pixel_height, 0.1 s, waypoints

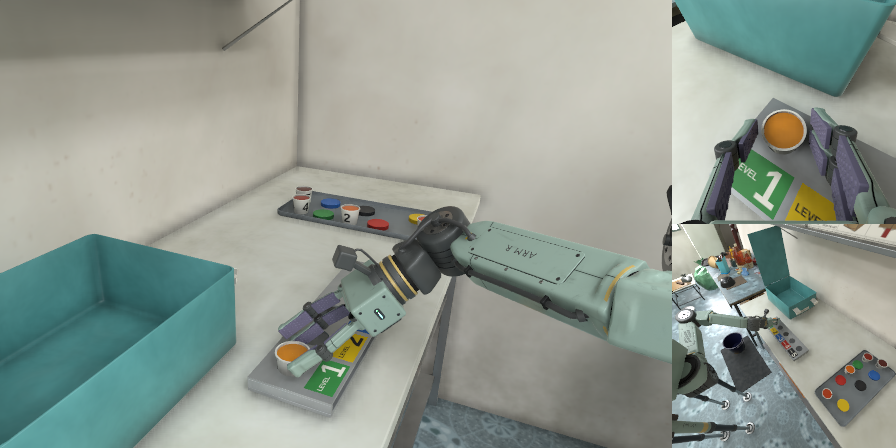R -30 405 548, -77 62 -12, -16 0 99, 57. Base. Camera 459, 2 38 93, 100 -5 0

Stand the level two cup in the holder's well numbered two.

R299341063500501500500 B500500500
